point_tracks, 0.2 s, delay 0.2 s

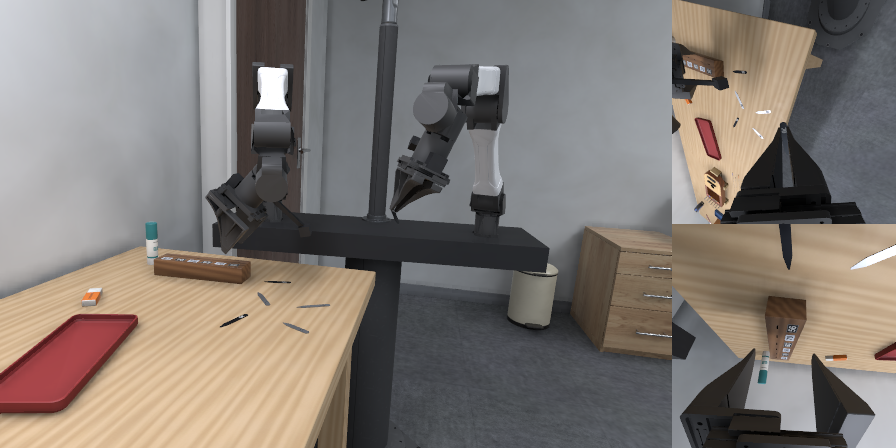R -210 40 899, -68 69 27, -17 20 -96, 75. L 114 -36 829, -43 89 16, 89 39 23, 8. Camera 315, 4 -98 -21
0: (270.6, 201.9, 0.867)
1: (242.5, 237.0, 0.945)
2: (224.2, 248.4, 0.853)
10: (423.6, 146.7, 0.810)
11: (401.0, 207.2, 0.832)
12: (388.5, 201.5, 0.826)

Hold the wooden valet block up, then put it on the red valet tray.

0: (270.7, 209.0, 0.870)
1: (242.9, 244.1, 0.947)
2: (224.7, 255.7, 0.856)
10: (423.5, 146.7, 0.810)
11: (399.3, 206.4, 0.831)
12: (390.3, 202.3, 0.827)
